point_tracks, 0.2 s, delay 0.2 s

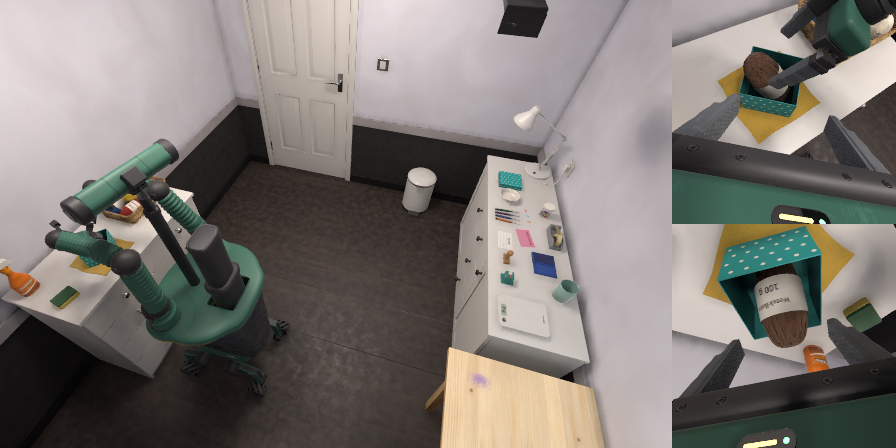R -1203 37 1583, -45 76 47, 50 65 -57, 109. L -1119 79 1462, -33 9 94, 87 -37 33, 110. Base. Camera 1447, 0 -66 -75
0: (88.5, 211.3, 1.526)
1: (85.4, 221.9, 1.620)
2: (87.1, 239.6, 1.546)
10: (72.8, 239.8, 1.349)
11: (100.4, 235.2, 1.483)
12: (67.7, 246.5, 1.440)
base: (0.000, 0.000, 0.000)

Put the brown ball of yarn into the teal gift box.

0: (97.2, 198.9, 1.502)
1: (93.6, 210.3, 1.596)
2: (95.7, 227.9, 1.522)
10: (72.8, 239.7, 1.349)
11: (100.4, 235.2, 1.483)
12: (67.7, 246.5, 1.440)
base: (0.000, 0.000, 0.001)
